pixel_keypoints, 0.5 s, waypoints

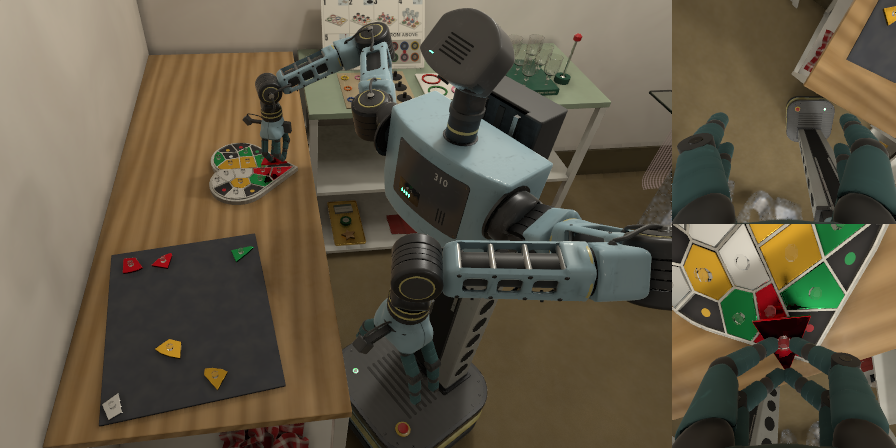R -175 -202 1517, 3 73 68, 28 -66 70, 9, tips 19 -13 130, 19 12 130, -19 6 128, -19 -6 127. L 95 214 804, -4 71 70, -58 -58 56, 112, tips 19 66 131, 19 -66 131, -19 -66 131, -19 66 131. Base. Camera 995, 4 -72 -70

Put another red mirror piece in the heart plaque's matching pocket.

R442347530445400531447395526t500512495i500483492m500490495r500510495 L569633500533656500587747500
